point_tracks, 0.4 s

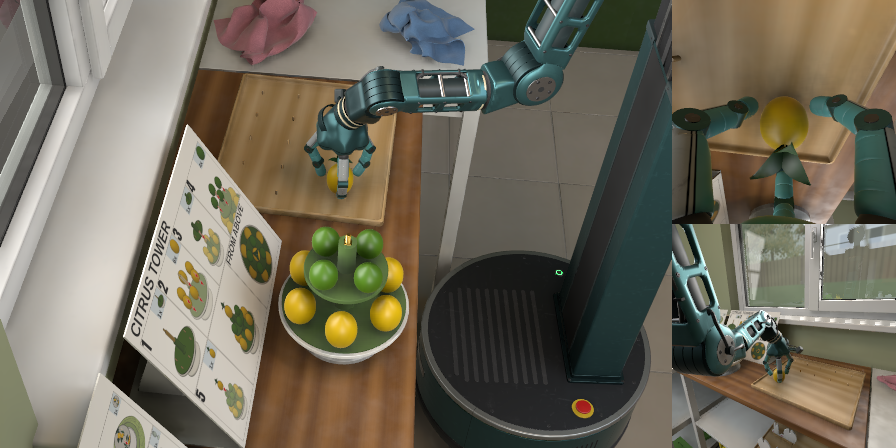R 8 -88 1818, -4 68 73, 89 36 -29, 60, tips 0 -38 152, 33 19 152, -33 19 153. Base. Camera 1320, 4 -68 -74
0: (342.0, 127.4, 1.729)
1: (320.1, 168.4, 1.829)
2: (358.3, 183.3, 1.806)
3: (0.000, -0.038, 0.152)
4: (0.033, 0.019, 0.152)
5: (-0.033, 0.019, 0.153)
base: (0.000, 0.000, 0.000)

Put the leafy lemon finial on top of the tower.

0: (342.0, 127.4, 1.729)
1: (323.3, 169.6, 1.827)
2: (355.1, 182.0, 1.808)
3: (0.000, -0.031, 0.152)
4: (0.027, 0.015, 0.151)
5: (-0.027, 0.016, 0.152)
